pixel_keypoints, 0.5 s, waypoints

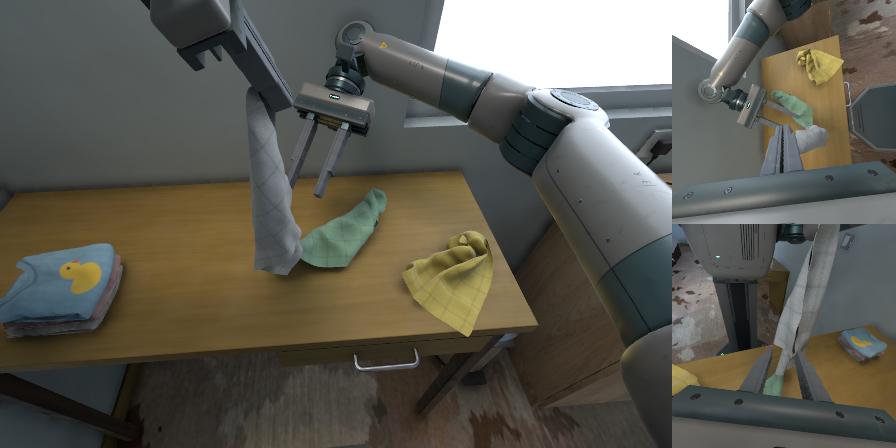R -52 -66 554, -35 93 -9, -92 -33 22, 42. L -66 -150 382, 28 29 92, 17 93 -34, 2. Base. Head -5 49. Camera 1420, 0 -66 -75

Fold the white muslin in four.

R494350503486454506452436498 L380168500443316502441298498 B500500500 E500500
